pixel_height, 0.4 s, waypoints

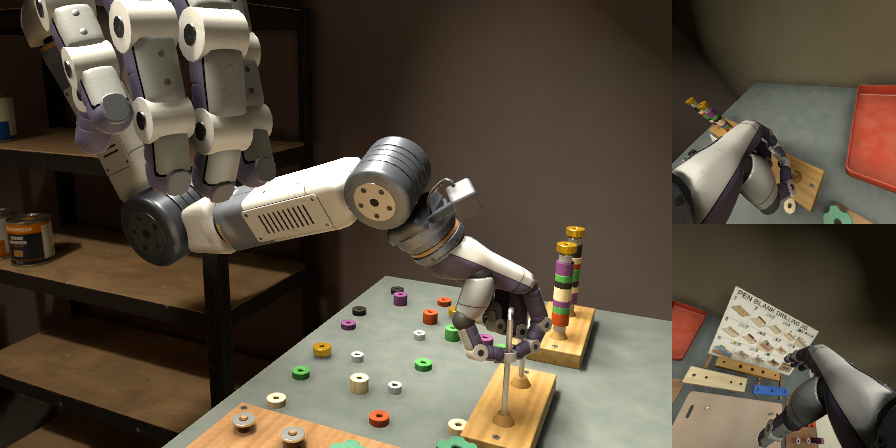R -74 32 258, 0 100 0, 69 0 -72, 96, tips 15 -12 123, 21 106 124, 4 106 125, -13 107 122, -28 104 102. L 173 301 585, 11 96 -26, -92 0 -38, 4, tips 18 -33 106, 18 -60 108, 6 -45 63, -10 -42 56, -22 -42 51. Camera 387, 0 25 97, 100 0 0

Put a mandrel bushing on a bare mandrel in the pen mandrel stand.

R155139356 L504411033491500496496t500498498i501505498m500500500r499501501l500500500
